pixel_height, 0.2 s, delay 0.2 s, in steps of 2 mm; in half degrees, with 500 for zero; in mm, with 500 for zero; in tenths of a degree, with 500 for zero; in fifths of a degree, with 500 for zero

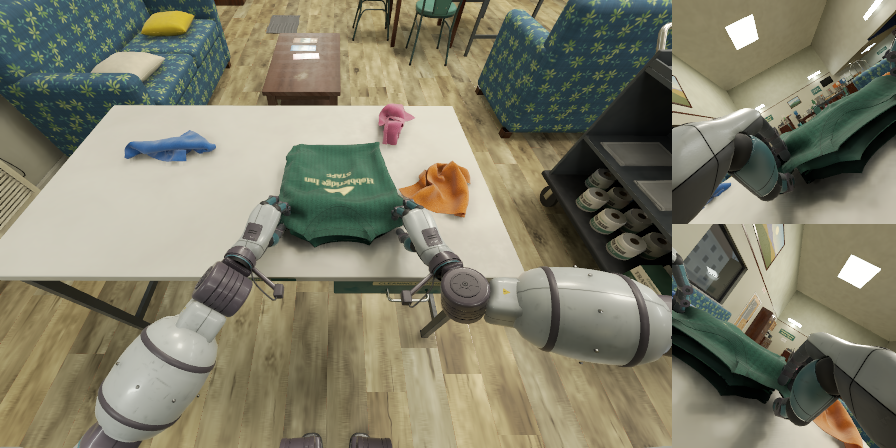R 168 574 400, -15 75 65, -16 -67 73, 22, tips 22 36 153, 29 79 154, 6 78 154. L -144 576 415, 15 74 65, -15 67 -73, 21, tips 21 -37 153, 30 -80 154, 6 -77 155. Base. Head 0 55. Camera 1421, 0 82 57, 100 0 0

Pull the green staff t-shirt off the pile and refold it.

R399221425500500500489t500505500i500494500m500492500 L281217425500500500487t500494500i500506500m500510500 B500500500 E500499
